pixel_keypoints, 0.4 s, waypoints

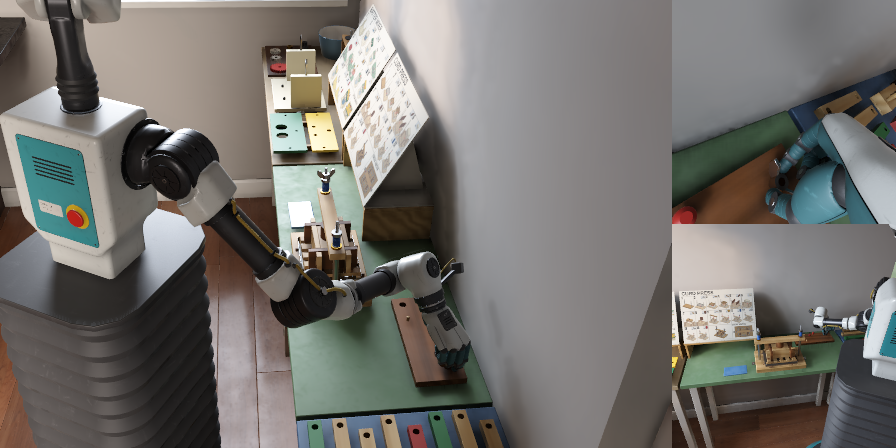R 249 303 1619, -3 82 57, 62 46 -63, 8, tips 15 31 124, 15 64 125, 6 43 74, -10 40 66, -22 39 60. Base. Camera 1195, 3 -82 -57

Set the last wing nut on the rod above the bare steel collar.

R618643500608699499615708501t501505499i500495500m500500500r500500500l500501499 B500500500
